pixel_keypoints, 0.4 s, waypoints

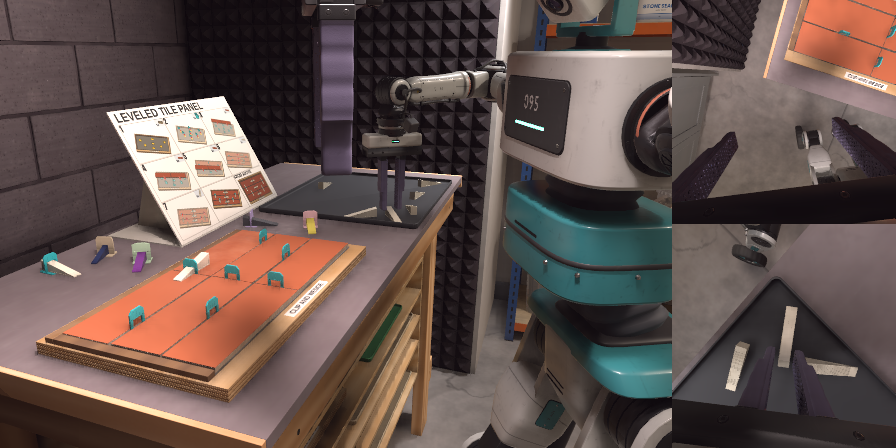R 129 -47 1262, 1 95 31, -97 8 -23, 25. L -5 -73 503, 0 95 31, -8 -31 95, 128. Base. Camera 1277, -1 -95 -31

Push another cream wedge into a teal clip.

R554404504562477504544479504 L493178500 B500500500
